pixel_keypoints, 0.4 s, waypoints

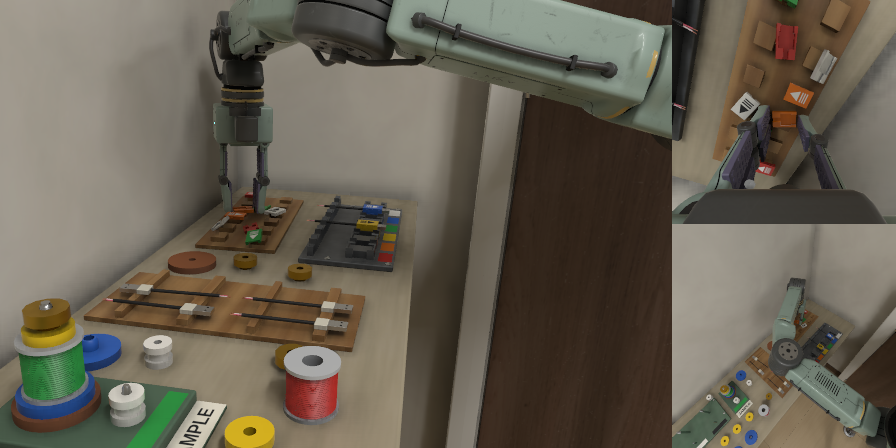R -147 -39 902, -4 95 30, -96 5 -29, 35. Base. Camera 276, 4 -95 -30

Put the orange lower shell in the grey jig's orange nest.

R407349500421461498392463502 B500500500
